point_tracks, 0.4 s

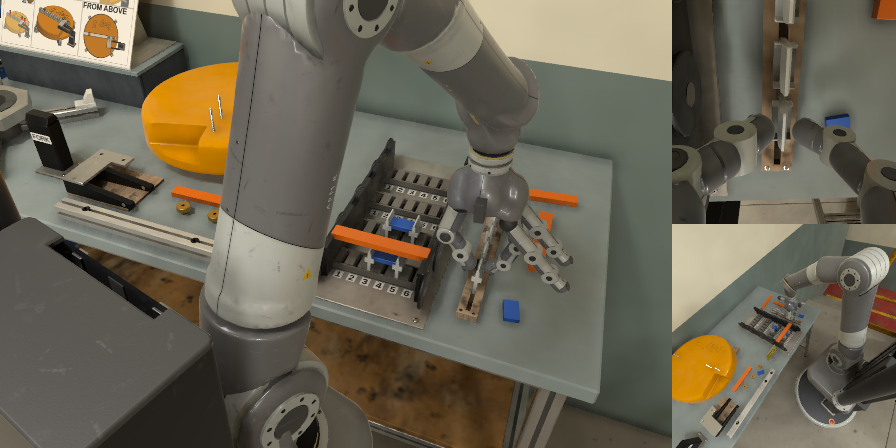R 228 57 896, 8 79 60, 92 17 -35, 12, tips 0 -19 176, 30 120 161, 0 16 178, -30 120 161. Base. Camera 672, 0 -78 -63
0: (486.0, 196.5, 0.824)
1: (469.7, 257.2, 0.901)
2: (490.2, 261.1, 0.890)
3: (0.000, -0.019, 0.176)
4: (0.030, 0.120, 0.161)
5: (0.000, 0.016, 0.178)
6: (-0.030, 0.120, 0.161)
base: (0.000, 0.000, 0.000)

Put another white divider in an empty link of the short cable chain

0: (484.9, 200.0, 0.827)
1: (472.6, 261.0, 0.903)
2: (485.4, 263.4, 0.896)
3: (0.000, -0.011, 0.176)
4: (0.030, 0.125, 0.157)
5: (0.000, 0.007, 0.178)
6: (-0.030, 0.125, 0.157)
